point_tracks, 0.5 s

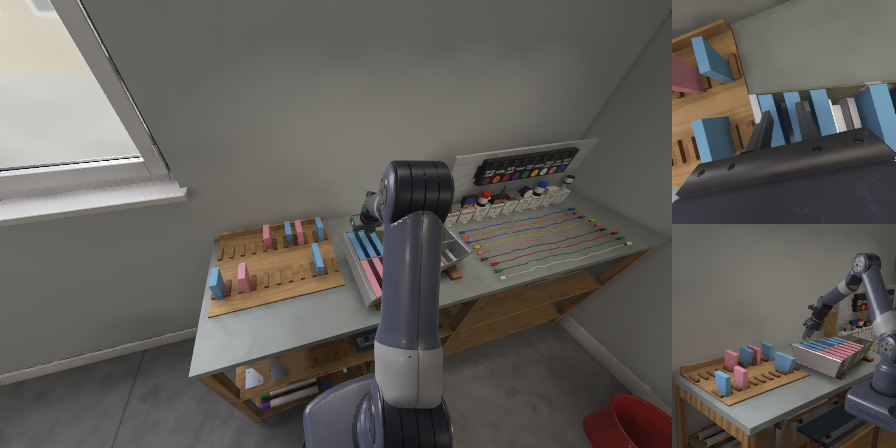R 100 25 891, -12 37 92, 96 -18 20, 34. Base. Camera 760, 0 -76 -65
0: (367.7, 217.3, 0.781)
1: (353.7, 230.6, 0.886)
2: (366.5, 228.1, 0.897)
base: (0.000, 0.000, 0.000)

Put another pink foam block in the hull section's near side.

0: (325.3, 214.0, 0.793)
1: (316.4, 228.3, 0.897)
2: (329.4, 225.8, 0.908)
